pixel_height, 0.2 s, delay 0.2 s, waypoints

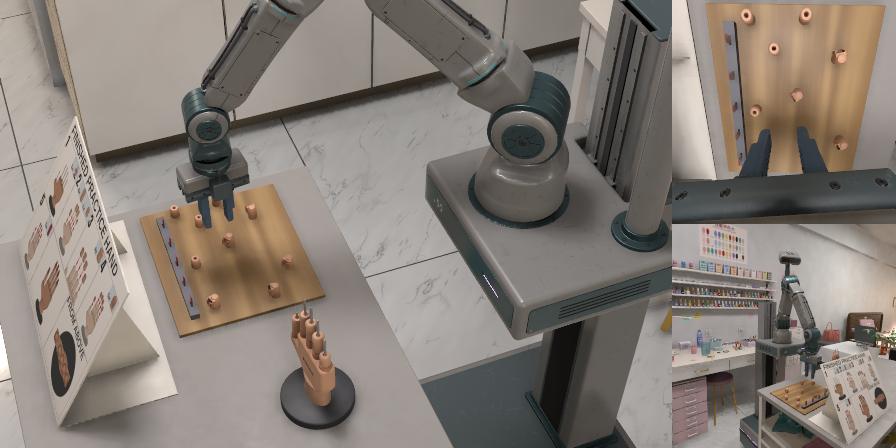R -221 1352 1359, 0 100 -1, 90 1 43, 29. Base. Camera 1470, -1 71 70, 100 1 0

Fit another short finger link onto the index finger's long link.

R198201079500500500500 B500500500
